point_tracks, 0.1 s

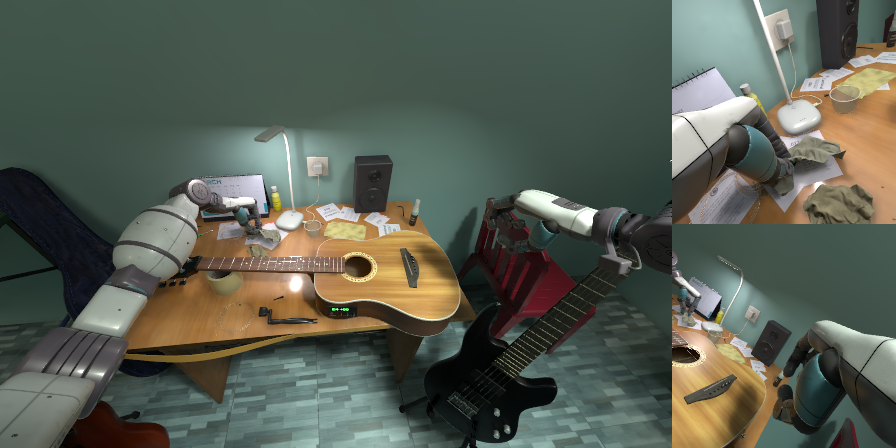R 358 22 550, -23 45 86, -33 -87 37, 5, tips 24 40 133, 27 76 135, 9 54 93. L -293 16 897, 26 77 58, -41 64 -66, 0, tips 22 -48 154, 25 -66 156, 9 -56 78. Base. Head -6 40. Camera 638, 0 -76 -64
0: (545.7, 205.3, 0.447)
1: (497.1, 237.7, 0.546)
2: (490.9, 228.0, 0.555)
3: (0.024, 0.040, 0.133)
4: (0.027, 0.076, 0.135)
5: (0.009, 0.054, 0.093)
10: (239.1, 200.5, 0.827)
11: (253.5, 229.2, 0.890)
12: (256.8, 225.6, 0.903)
13: (0.022, -0.048, 0.154)
14: (0.025, -0.066, 0.156)
15: (0.009, -0.056, 0.078)
base: (0.000, 0.000, 0.000)
head: (-0.100, 0.700)

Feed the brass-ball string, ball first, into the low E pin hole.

0: (545.6, 205.3, 0.447)
1: (497.1, 237.8, 0.546)
2: (490.8, 228.0, 0.555)
10: (239.1, 199.7, 0.824)
11: (253.6, 228.6, 0.887)
12: (257.0, 225.0, 0.900)
13: (0.024, -0.075, 0.144)
14: (0.030, -0.039, 0.143)
head: (-0.101, 0.700)
